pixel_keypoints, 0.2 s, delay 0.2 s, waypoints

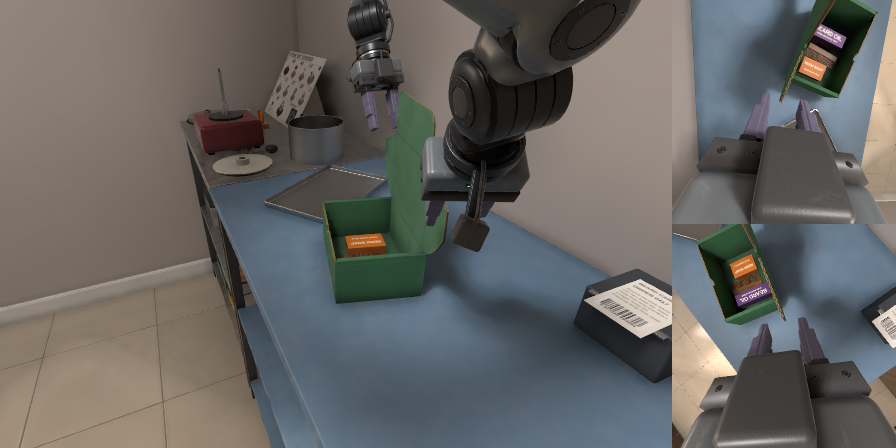R 144 -14 482, 7 42 90, 100 3 -9, 40. L 100 -208 796, 17 99 4, -94 17 -28, 39. Base. Camera 425, -2 -88 -48

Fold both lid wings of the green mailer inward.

R630423563 L540280500536369500562365501 B500500500
